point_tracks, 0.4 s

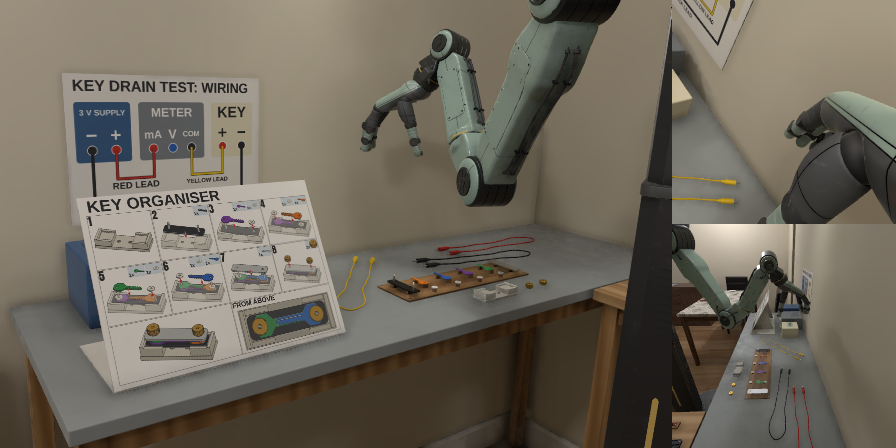R 132 -183 1489, -3 97 23, -85 -15 50, 115, tips 19 -13 148, 27 125 149, 5 126 150, -16 126 145. Base. Camera 1265, 3 -97 -23
0: (393.0, 95.1, 1.461)
1: (416.1, 148.9, 1.455)
2: (365.4, 143.8, 1.523)
3: (0.019, -0.013, 0.148)
4: (0.027, 0.125, 0.149)
5: (0.005, 0.126, 0.150)
6: (-0.016, 0.126, 0.145)
base: (0.000, 0.000, 0.000)

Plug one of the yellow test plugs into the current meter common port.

0: (394.6, 94.8, 1.460)
1: (417.6, 148.7, 1.454)
2: (366.8, 143.5, 1.522)
base: (0.035, 0.001, 0.038)
